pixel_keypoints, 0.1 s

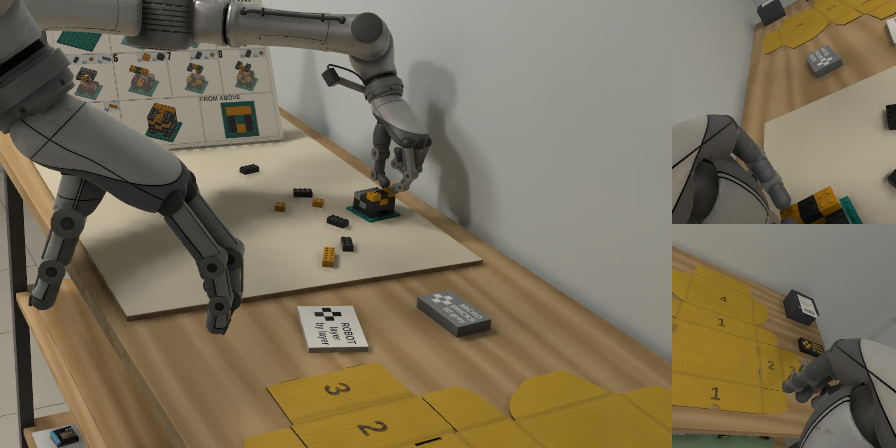R -142 49 672, -8 92 39, 100 8 2, 104, tips 9 -10 133, 25 112 135, 7 113 135, -11 113 131. L 88 -57 1550, -14 95 29, -66 -31 69, 1, tips 18 -38 122, 19 -63 124, 7 -48 69, -11 -46 60. Base. Camera 598, 8 -92 -39

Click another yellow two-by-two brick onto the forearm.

R298359500 L566340500551445499558450501t501492497i501509496m500501501r500500500 B500500500
